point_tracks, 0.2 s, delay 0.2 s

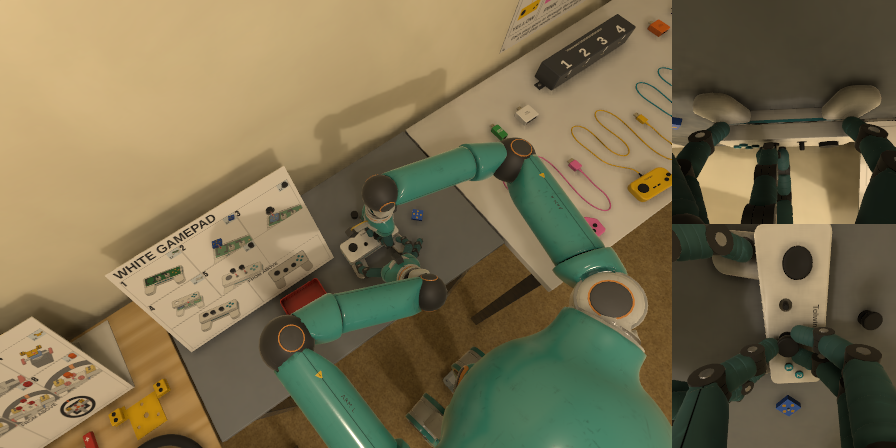R 105 28 1001, 8 38 92, -55 -76 36, 10, tips 0 -13 145, 12 14 146, -12 14 147. L 115 77 1009, -30 -25 92, -88 44 -16, 126, tips 0 62 145, 12 -104 128, -12 -58 146. Base. Camera 995, -9 -38 -92
0: (377.7, 215.2, 0.890)
1: (380.3, 238.7, 0.996)
2: (373.3, 229.6, 1.006)
3: (0.000, -0.013, 0.145)
4: (0.012, 0.014, 0.146)
5: (-0.012, 0.014, 0.147)
10: (401.8, 270.7, 0.898)
11: (355.1, 266.6, 0.997)
12: (405.1, 240.4, 1.021)
13: (0.000, 0.062, 0.145)
14: (0.012, -0.104, 0.128)
15: (-0.012, -0.058, 0.146)
base: (0.000, 0.000, 0.000)

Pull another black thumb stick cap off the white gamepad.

0: (377.8, 211.2, 0.872)
1: (379.1, 234.1, 0.979)
2: (374.4, 227.9, 0.986)
3: (0.000, 0.001, 0.138)
4: (0.012, 0.002, 0.142)
5: (-0.012, 0.001, 0.141)
10: (401.1, 271.7, 0.906)
11: (355.4, 268.4, 1.006)
12: (404.5, 242.7, 1.030)
13: (0.000, 0.059, 0.146)
15: (-0.012, -0.059, 0.147)
